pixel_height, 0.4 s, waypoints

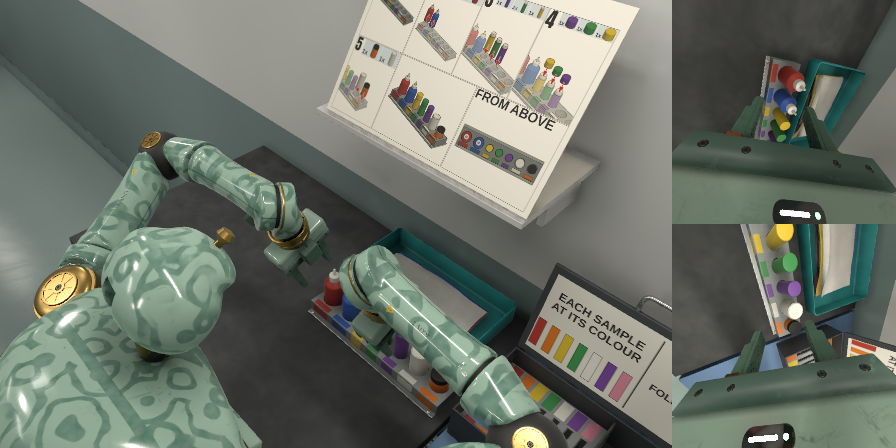R 106 783 611, 26 93 26, 67 -37 65, 56. L -40 786 771, 28 93 25, 67 -38 64, 56. Base. Camera 962, 0 66 75, 100 0 0

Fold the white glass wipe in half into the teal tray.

R372359168491500509502 L288287166491500510502 B500500500
